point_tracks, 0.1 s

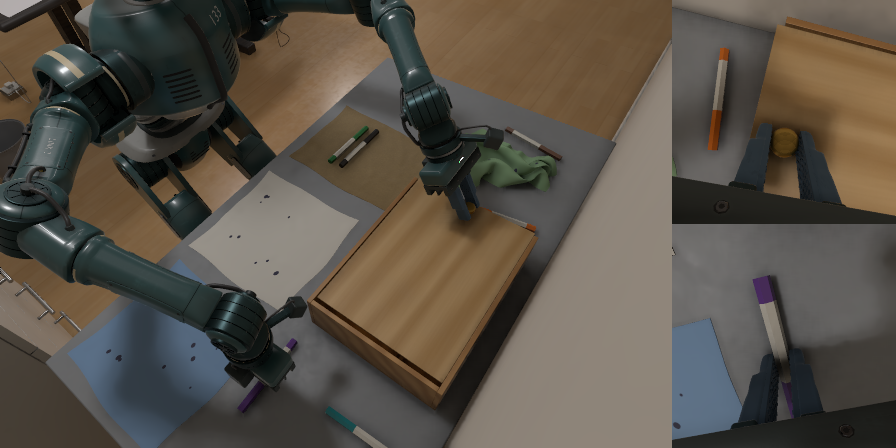R -113 246 729, 6 58 81, 82 44 -38, 12. L 237 -30 798, 45 73 50, -60 67 -43, 23. Base. Camera 739, -6 -59 -80
0: (250.4, 346.4, 0.632)
1: (258.6, 367.3, 0.735)
2: (273.5, 378.4, 0.723)
10: (444.8, 152.0, 0.737)
11: (461.1, 214.5, 0.788)
12: (472.6, 198.7, 0.807)
base: (0.000, 0.000, 0.000)

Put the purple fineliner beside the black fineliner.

0: (250.4, 346.5, 0.632)
1: (259.4, 367.9, 0.734)
2: (272.7, 377.9, 0.723)
10: (445.2, 152.5, 0.737)
11: (459.2, 218.3, 0.784)
12: (475.2, 196.2, 0.810)
